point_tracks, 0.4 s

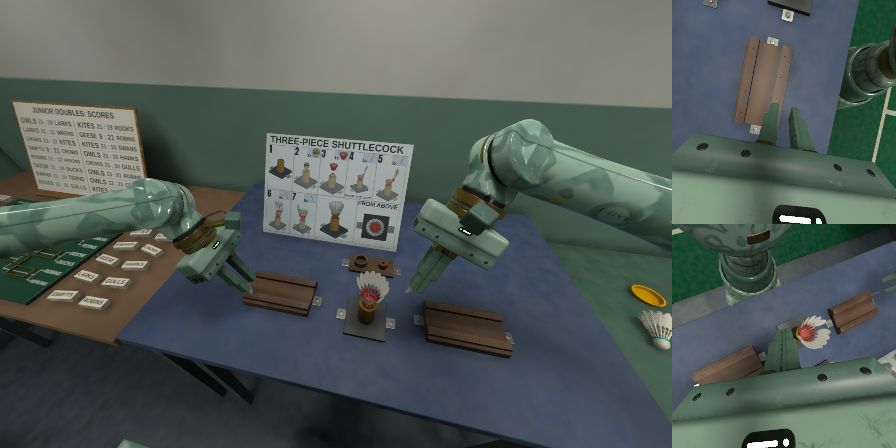R 132 93 356, -42 84 35, -87 -48 11, 0. L -188 121 469, 45 73 51, -21 65 -73, 16. Base. Camera 1351, 0 -75 -66
0: (465.7, 217.5, 0.313)
1: (424.1, 284.4, 0.355)
2: (412.7, 278.0, 0.357)
10: (201.5, 241.3, 0.407)
11: (240.5, 288.1, 0.456)
12: (249.2, 273.7, 0.482)
base: (0.000, 0.000, 0.000)

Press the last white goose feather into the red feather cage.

0: (435.6, 223.5, 0.341)
1: (401.7, 286.1, 0.380)
2: (391.0, 280.9, 0.381)
10: (201.1, 242.2, 0.409)
11: (239.9, 288.9, 0.457)
12: (248.5, 274.6, 0.484)
